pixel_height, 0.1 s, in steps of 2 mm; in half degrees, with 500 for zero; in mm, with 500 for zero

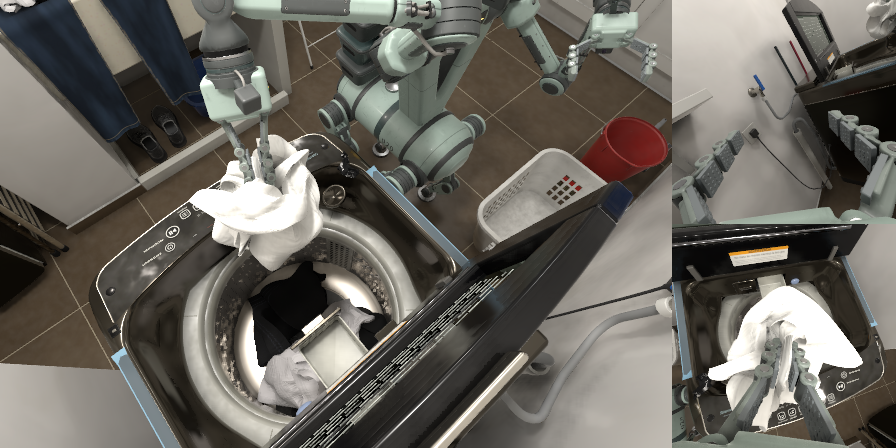R -111 497 287, 13 84 -53, -97 1 -23, 9. L 576 567 583, -28 7 -96, -91 28 29, 116. Camera 1632, 1 92 40, 100 -1 0

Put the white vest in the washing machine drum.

R263213554505499501496 L607077533
